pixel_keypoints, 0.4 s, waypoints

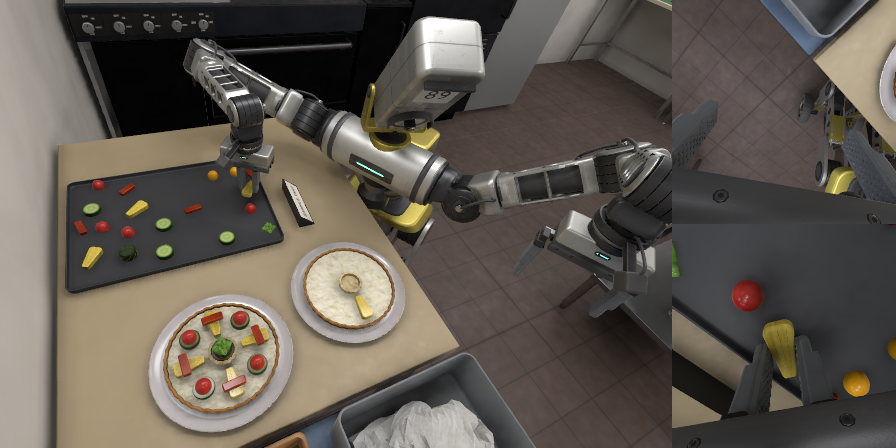R -213 -94 905, -14 65 74, -97 -23 2, 21. L 345 98 572, -14 66 74, -83 -48 27, 110. Base. Camera 675, 14 -66 -74

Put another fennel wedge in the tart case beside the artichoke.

R426393423433458429420451434 L772520500 B499500500
